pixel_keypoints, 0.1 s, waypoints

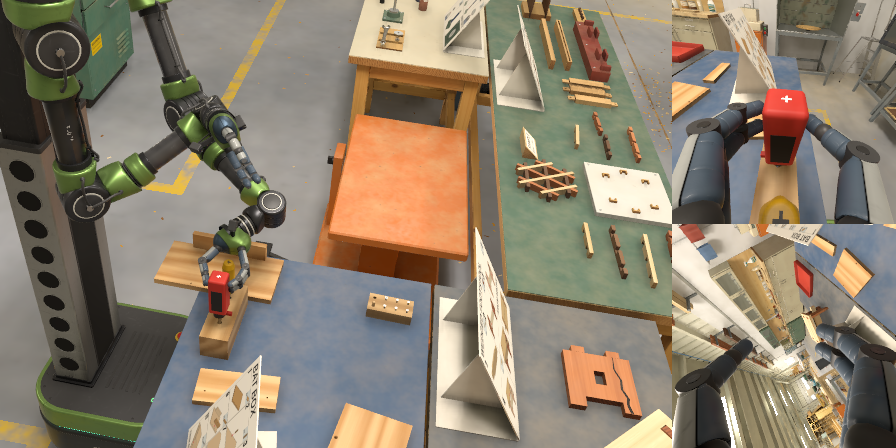R -188 -115 1427, 48 76 -44, 10 45 89, 70, tips 0 -44 145, 12 43 147, -12 43 147. L -269 134 1567, -17 82 -55, -98 -17 6, 42, tips 0 30 145, 12 -29 147, -12 -29 147. Base. Camera 2108, 9 -76 -64

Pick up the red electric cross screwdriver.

R388358500406399498415435502t500500500i500500500m500500500 L397520499375583500393587500t500468487i500525492m500526492 B500500500
